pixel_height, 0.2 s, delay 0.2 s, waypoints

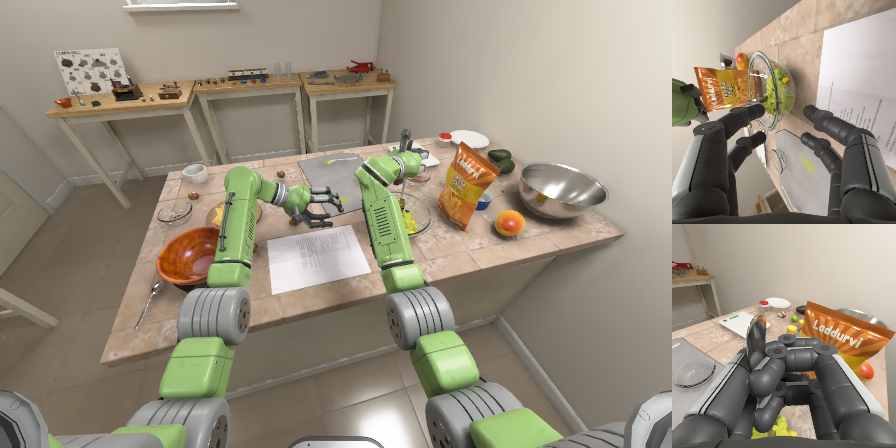R 247 387 666, 63 24 74, 77 -15 -62, 0, tips 20 25 116, 18 -12 80, -18 -15 82, -18 17 114. L -10 494 542, 83 53 18, -52 85 -11, 42, tips 19 29 147, 18 -29 147, -18 -29 147, -18 29 147. Base. Head 0 45. Camera 642, 0 71 71, 100 0 0

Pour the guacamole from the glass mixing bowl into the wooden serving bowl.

R421160280485512508500t499507490i500496502m500497505r500508486 L331212149500500500499t500499500i500500500m500500500r500500500 B500500500 E502500
